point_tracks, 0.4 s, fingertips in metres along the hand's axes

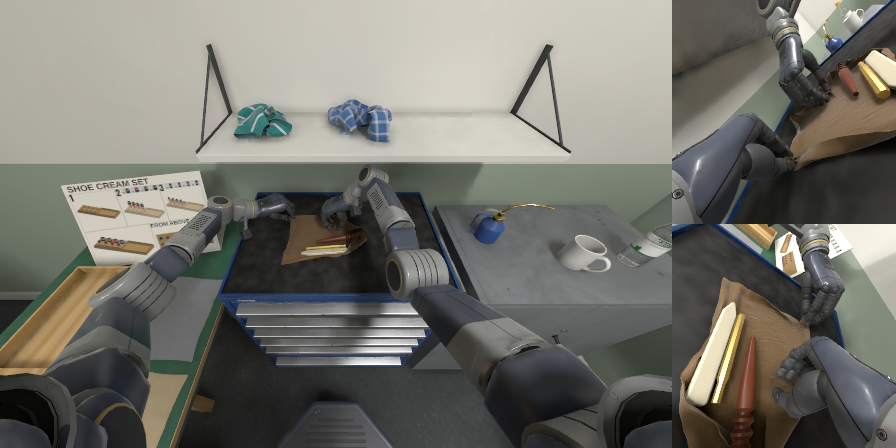R -8 11 787, 2 70 71, -97 -16 18, 15, tips 15 33 123, 21 62 125, 4 65 125, -13 60 122, -28 62 110. L -163 -26 811, 38 34 86, -79 60 11, 0, tips 14 -39 126, 19 -53 126, 4 -49 126, -12 -47 122, -28 -49 110. Base. Head 0 46. Camera 1549, 0 -70 -72
0: (332.0, 199.7, 0.701)
1: (337.8, 227.0, 0.784)
2: (328.0, 225.3, 0.790)
3 thumb: (0.015, 0.033, 0.123)
4 index: (0.021, 0.062, 0.125)
5 middle: (0.004, 0.065, 0.125)
6 ring: (-0.013, 0.060, 0.122)
7 little: (-0.028, 0.062, 0.110)
10: (269.1, 202.0, 0.708)
11: (287.9, 217.5, 0.812)
12: (292.2, 214.2, 0.810)
13 thumb: (0.014, -0.039, 0.126)
14 index: (0.019, -0.053, 0.126)
15 middle: (0.004, -0.049, 0.126)
16 ring: (-0.012, -0.047, 0.122)
17 little: (-0.028, -0.049, 0.110)
base: (0.000, 0.000, 0.000)
head: (0.002, 0.798)

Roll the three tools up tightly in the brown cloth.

0: (331.1, 199.8, 0.703)
1: (335.0, 226.7, 0.786)
2: (329.2, 225.7, 0.790)
3 thumb: (0.016, 0.045, 0.120)
4 index: (0.021, 0.056, 0.123)
5 middle: (0.004, 0.059, 0.124)
6 ring: (-0.013, 0.058, 0.122)
7 little: (-0.028, 0.061, 0.109)
10: (269.1, 201.9, 0.708)
11: (288.0, 217.5, 0.812)
12: (292.2, 214.2, 0.810)
13 thumb: (0.017, -0.064, 0.117)
14 index: (0.019, -0.038, 0.120)
15 middle: (0.005, -0.041, 0.123)
16 ring: (-0.012, -0.046, 0.122)
